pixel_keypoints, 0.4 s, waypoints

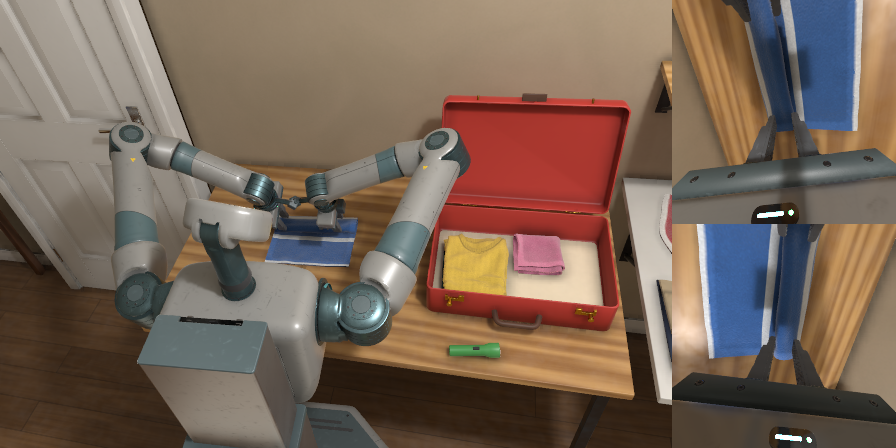R 6 -5 1713, 19 33 93, 11 -94 31, 31. L -162 -9 1744, 17 32 93, -12 94 -31, 29. Base. Camera 2050, -11 -69 -72

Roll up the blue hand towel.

R497440524501492505504470517 L441440523446491504451469516
